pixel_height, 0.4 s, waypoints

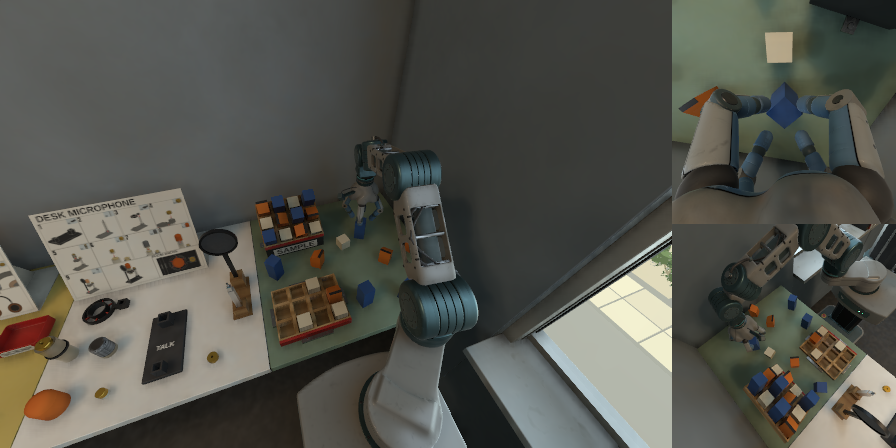R 99 663 693, 1 100 0, 22 0 98, 54, tips 0 -36 157, 36 0 158, 0 36 157, -37 0 157. Base. Camera 780, 0 72 70, 100 0 0

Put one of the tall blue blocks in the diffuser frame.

R360215113501500500499t500501501i500500500m500501501r500500500 B500500500
